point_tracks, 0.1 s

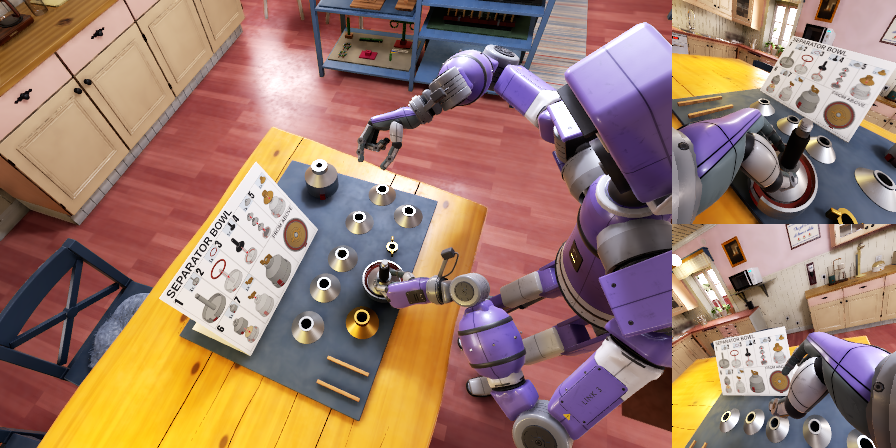R 84 -146 861, -33 93 17, -87 -37 32, 26, tips 15 18 124, 15 75 126, 7 44 74, -10 40 66. L 126 137 956, -32 -18 93, 87 -44 22, 20, tips 15 -22 124, 15 -71 125, 7 -44 67, -10 -42 59. Base. Camera 1874, -8 -54 -84
0: (390.3, 107.8, 0.841)
1: (381.0, 162.4, 0.854)
2: (362.9, 156.2, 0.869)
3: (0.015, 0.018, 0.124)
4: (0.015, 0.075, 0.126)
5: (0.007, 0.044, 0.074)
6: (-0.010, 0.040, 0.066)
10: (408.4, 293.7, 0.845)
11: (391.2, 273.0, 0.961)
12: (377.8, 280.5, 0.952)
13: (0.015, -0.022, 0.124)
14: (0.015, -0.071, 0.125)
15: (0.007, -0.044, 0.067)
16: (-0.010, -0.042, 0.059)
base: (0.000, 0.000, 0.000)

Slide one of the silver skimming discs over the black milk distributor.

0: (390.4, 107.7, 0.841)
1: (381.0, 162.3, 0.854)
2: (362.9, 156.1, 0.869)
6: (-0.010, 0.040, 0.065)
10: (408.1, 292.8, 0.845)
11: (391.5, 272.9, 0.961)
12: (377.6, 280.6, 0.952)
13: (0.015, -0.021, 0.124)
14: (0.015, -0.072, 0.125)
15: (0.007, -0.044, 0.066)
